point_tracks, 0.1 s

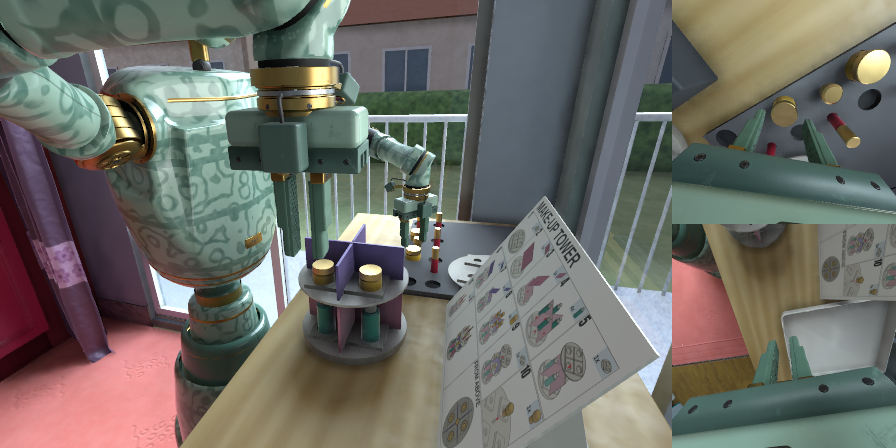R -28 17 336, 3 93 37, 97 7 -24, 17. L 211 42 959, 4 93 37, 87 -21 44, 52. Base. Camera 469, -4 -93 -37
0: (296.3, 108.6, 0.291)
1: (287.0, 239.8, 0.340)
2: (323.8, 242.9, 0.331)
10: (414.9, 196.1, 0.915)
11: (423.1, 235.6, 0.975)
12: (402.4, 241.7, 0.943)
base: (0.000, 0.000, 0.000)

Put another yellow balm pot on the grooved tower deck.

0: (296.2, 108.8, 0.291)
1: (286.9, 240.0, 0.340)
2: (323.7, 243.2, 0.331)
10: (414.6, 200.7, 0.919)
11: (422.7, 239.7, 0.979)
12: (402.1, 245.9, 0.947)
